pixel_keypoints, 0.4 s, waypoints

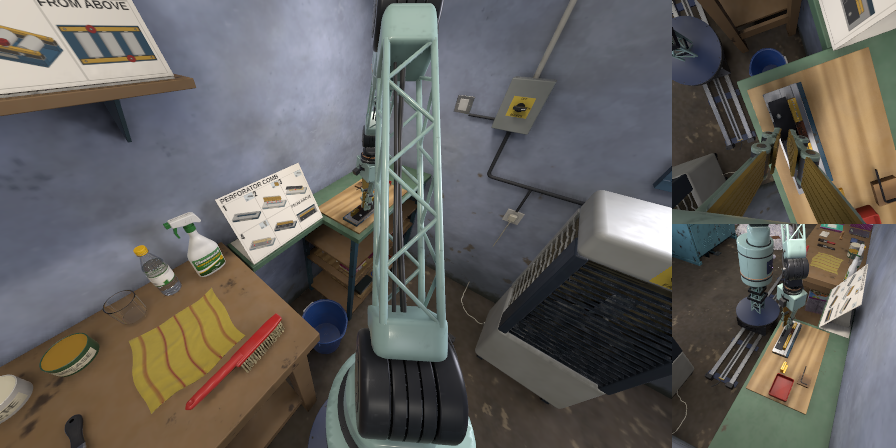R 150 -98 1121, 0 75 66, -37 -61 70, 14. Base. Camera 1600, 0 -76 -65

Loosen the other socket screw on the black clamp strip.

R527442485524477485525472486 B500500500
